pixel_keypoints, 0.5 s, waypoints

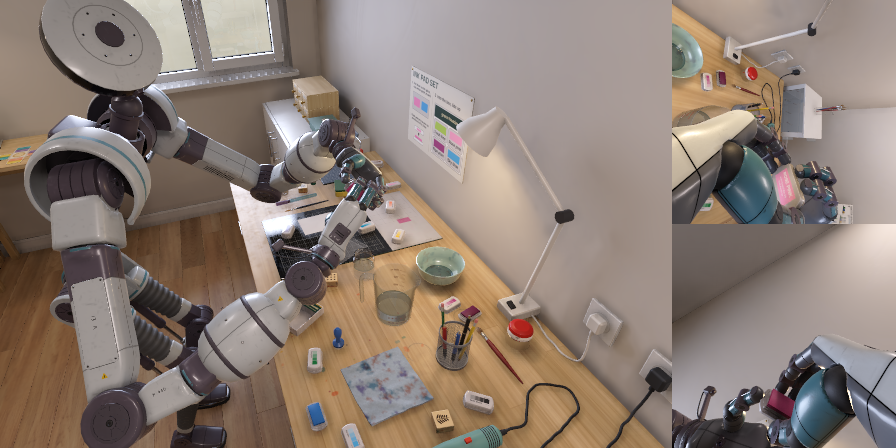R 50 -72 1008, 30 -54 78, 55 -57 -61, 33, tips 22 33 153, 33 86 154, 9 86 154. L 56 -85 1026, -22 50 -84, -77 -61 -17, 59, tips 22 -17 153, 34 -96 155, 9 -97 155. Base. Camera 935, -5 -82 -57

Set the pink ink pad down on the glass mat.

R505495499516461494524447504t501513497i499495499m500493498 L530418502509429501535462502t500502499i500498500m500499500 B500500500
